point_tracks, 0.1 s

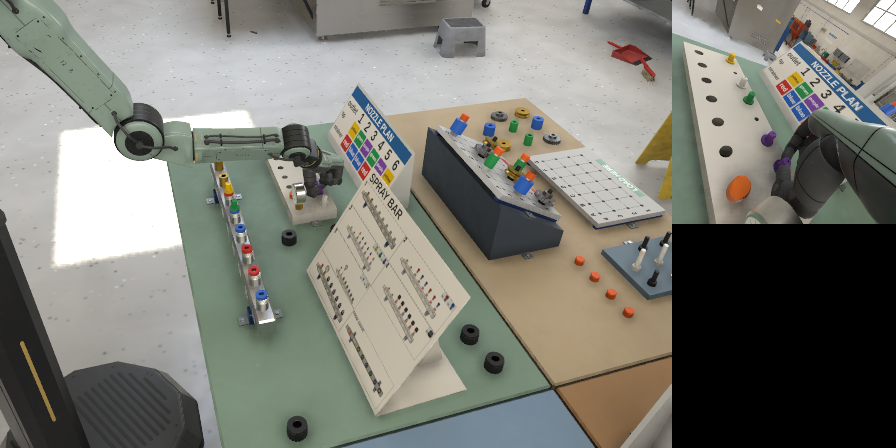R -40 -88 1649, 0 76 65, 57 -54 62, 1, tips 22 40 128, 24 68 131, 8 53 79, -13 50 71. Base. Camera 977, 3 -79 -61
0: (319.2, 153.4, 1.571)
1: (317.8, 192.4, 1.643)
2: (322.2, 188.5, 1.656)
3: (0.022, 0.040, 0.128)
4: (0.024, 0.068, 0.131)
5: (0.008, 0.053, 0.079)
6: (-0.013, 0.050, 0.071)
base: (0.000, 0.000, 0.000)

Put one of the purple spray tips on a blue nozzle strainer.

0: (319.6, 148.4, 1.560)
1: (318.2, 187.9, 1.632)
2: (322.6, 184.1, 1.644)
3: (0.023, 0.048, 0.125)
4: (0.025, 0.060, 0.127)
5: (0.008, 0.054, 0.076)
6: (-0.013, 0.051, 0.068)
